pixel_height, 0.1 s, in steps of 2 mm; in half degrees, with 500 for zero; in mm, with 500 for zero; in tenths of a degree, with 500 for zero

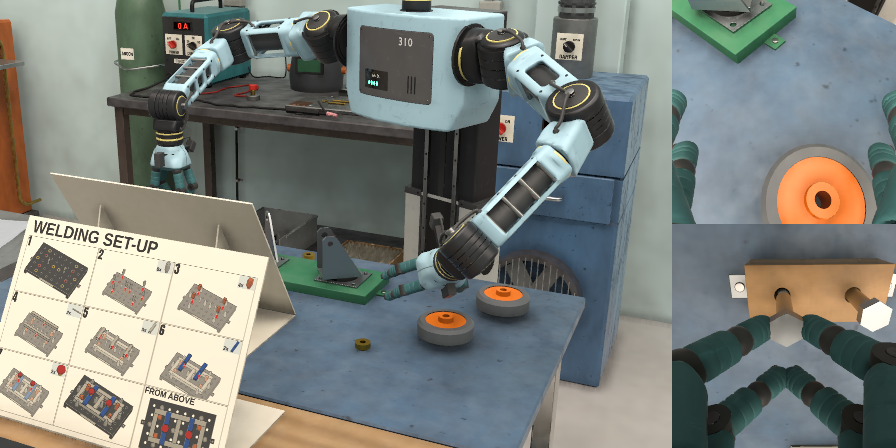R -364 595 1876, 0 100 -1, 91 0 -41, 12, tips 18 -13 131, 19 16 131, -19 6 130, -19 -4 130. L 159 593 1415, -21 57 80, 96 -1 26, 112, tips 19 66 131, 19 -66 131, -19 -66 131, -19 65 131. Base. Camera 1495, 0 33 95, 100 -1 0

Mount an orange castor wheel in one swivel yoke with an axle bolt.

R171188465500500500488t500515493i500476489m500479488r500522487 L423280451500500500500i500500500m500500500r500500500 B500500500
